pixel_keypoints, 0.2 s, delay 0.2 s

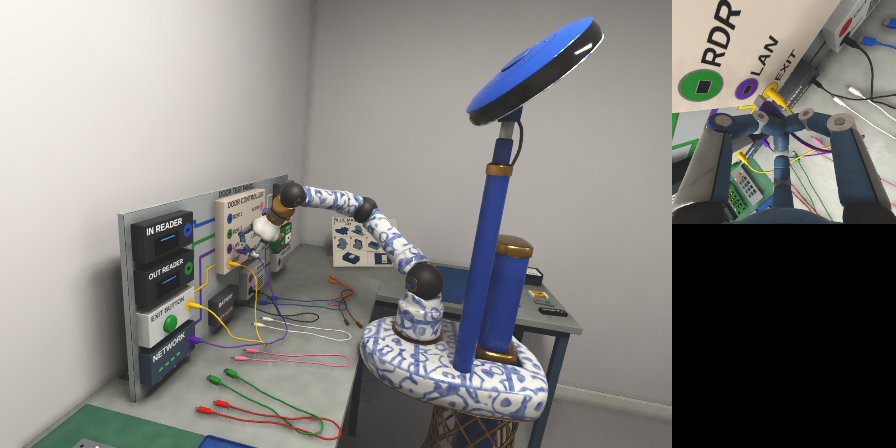R -282 93 1130, -62 71 33, 77 64 5, 0, tips 0 -7 129, 7 3 133, -9 2 133. Base. Camera 663, 8 -97 -24

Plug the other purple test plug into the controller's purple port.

R429498503405534502413542502t500510493i477489478m523491479 B500500500
